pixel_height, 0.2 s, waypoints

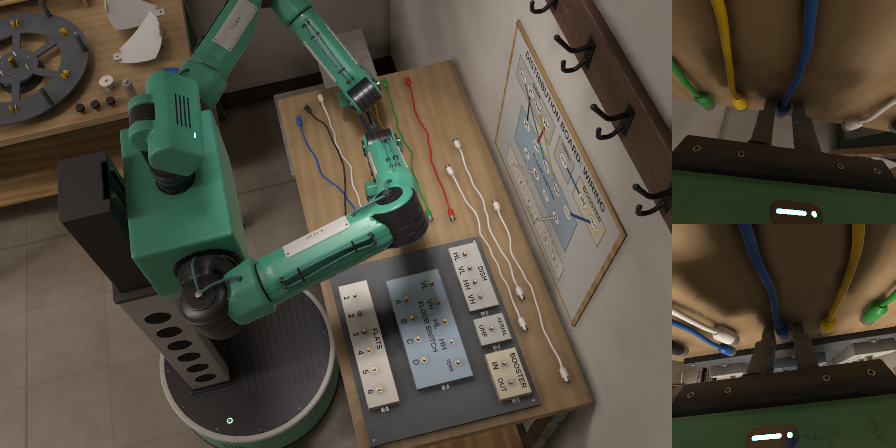R 17 1538 869, 14 75 -65, 98 0 21, 21. L -79 1538 1294, -15 75 65, -97 0 -23, 20. Base. Camera 1542, -7 87 49, 100 9 0

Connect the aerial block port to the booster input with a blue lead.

R394220024513500503479 L353089025487500497480 B500500500
